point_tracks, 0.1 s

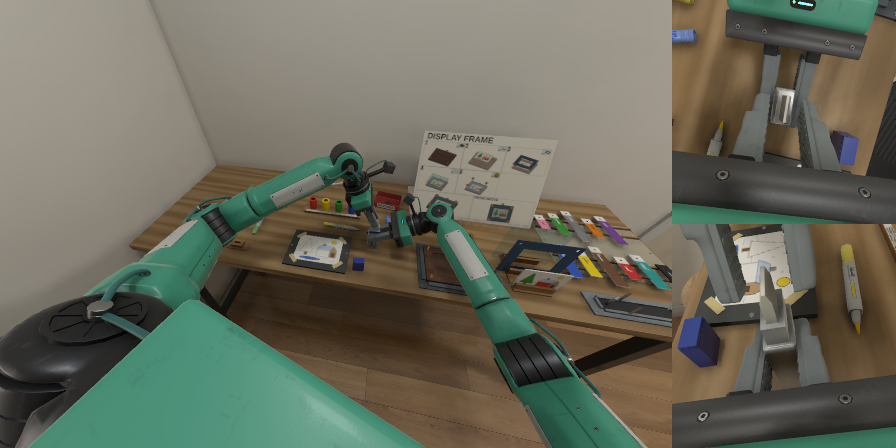R 111 37 726, -90 25 35, 9 -69 72, 18. L 114 -13 679, 43 67 60, -10 69 -71, 24. Base. Head 28 44. Camera 588, 0 -72 -70
0: (408.0, 225.2, 0.684)
1: (369.9, 239.0, 0.712)
2: (369.7, 230.3, 0.740)
10: (358.4, 187.6, 0.607)
11: (373.5, 223.7, 0.664)
12: (373.2, 213.7, 0.695)
base: (0.000, 0.000, 0.000)
head: (0.490, 0.767)

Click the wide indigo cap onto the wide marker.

0: (408.1, 225.2, 0.684)
1: (369.9, 236.8, 0.719)
2: (369.8, 232.2, 0.733)
10: (358.4, 185.7, 0.602)
11: (373.7, 222.1, 0.658)
12: (373.3, 212.1, 0.690)
